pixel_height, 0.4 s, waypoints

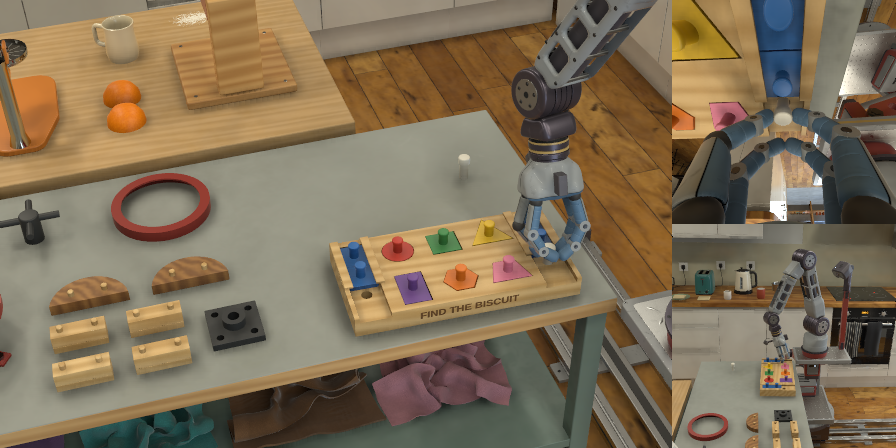R 284 1062 1248, 6 94 -33, 98 0 20, 18, tips 18 -18 147, 18 16 147, -18 8 143, -18 -6 143. Base. Camera 1126, -3 62 78, 100 5 0

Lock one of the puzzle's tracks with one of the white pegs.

R553245072500500500512t500493500i500507500m500509501r500490501
